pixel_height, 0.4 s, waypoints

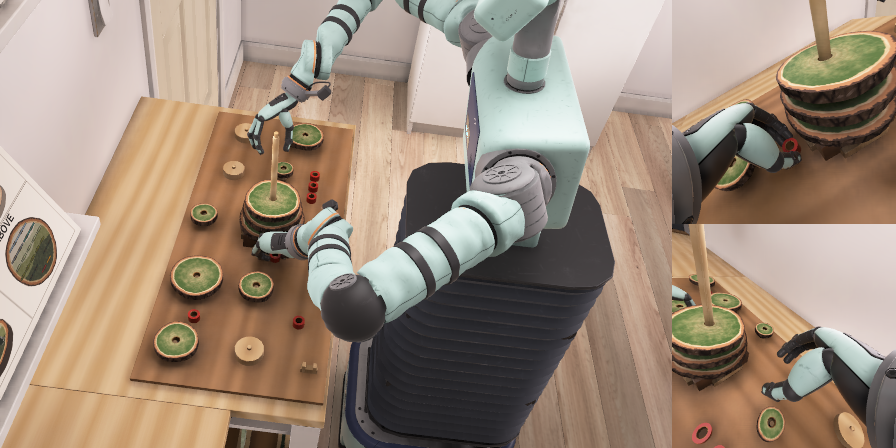R -35 958 1131, 9 91 -40, -97 0 -23, 41, tips 13 13 104, 20 66 105, 5 67 105. L -14 1048 912, 3 93 36, 100 0 -9, 18, tips 13 -23 104, 18 -55 105, 4 -54 105. Base. Camera 1083, 7 72 69, 99 -10 0

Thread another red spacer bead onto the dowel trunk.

R272146125500500500501t500500500i500500500 L275222119500513500497t500498500i500501500m500501500 B500500500
